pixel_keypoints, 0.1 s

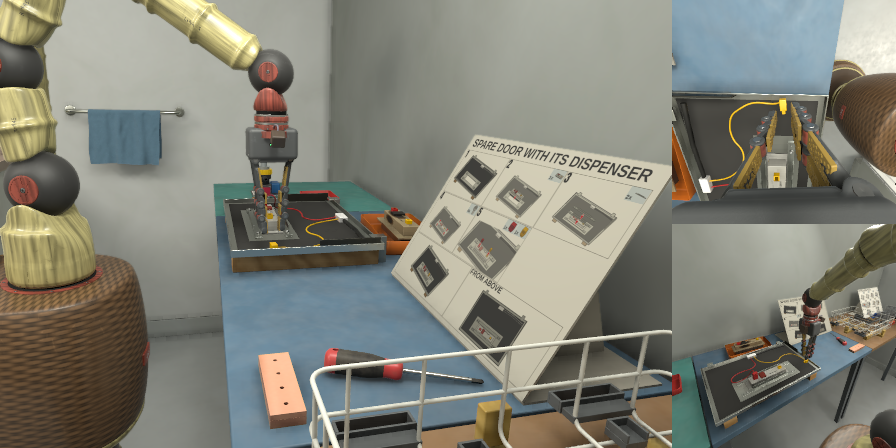R -126 -5 979, -3 97 25, -95 5 -30, 23. Camera 301, 2 -97 -25

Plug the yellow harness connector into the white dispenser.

R435409503446500503425501502
